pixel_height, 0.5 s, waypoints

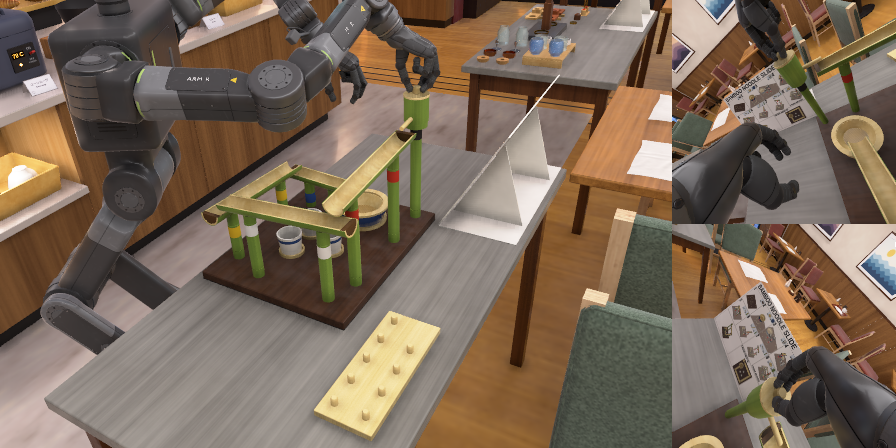R 147 448 1235, 2 100 0, 100 -2 8, 10, tips 15 32 124, 24 56 125, 7 59 126, -10 43 56, -22 42 51. L -15 521 1388, 0 100 0, -97 0 25, 37, tips 15 -21 124, 24 -73 125, 6 -73 125, -10 -40 66, -21 -39 60. Base. Camera 801, -3 54 84, 100 6 0

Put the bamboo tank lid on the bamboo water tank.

R416085351500501502504t500498500i500503500m500503500r500500500l500500501 L342096280t500500500i500501500m500501500r500500500l500500500 B500500500
